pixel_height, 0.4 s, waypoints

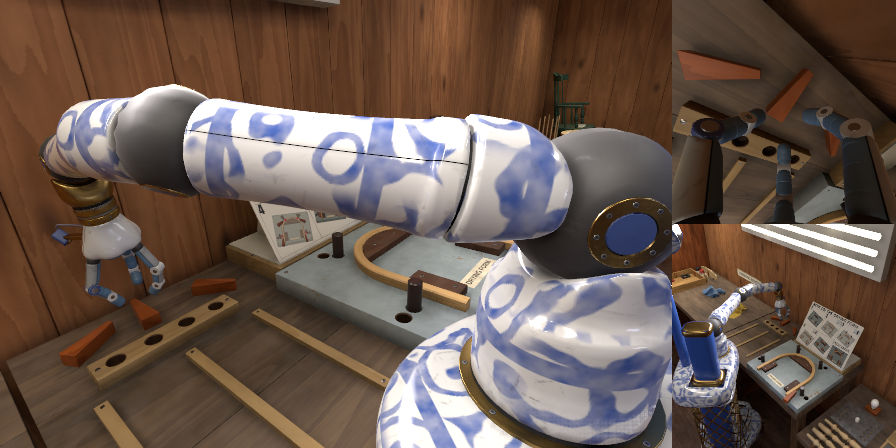R -383 334 573, 4 99 16, 58 -15 80, 49, tips 0 -32 146, 28 16 147, -28 16 146. Base. Camera 414, -2 37 93, 100 6 0

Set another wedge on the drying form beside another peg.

R146306031500501500499t500499500i500500500m500500500 B500500500
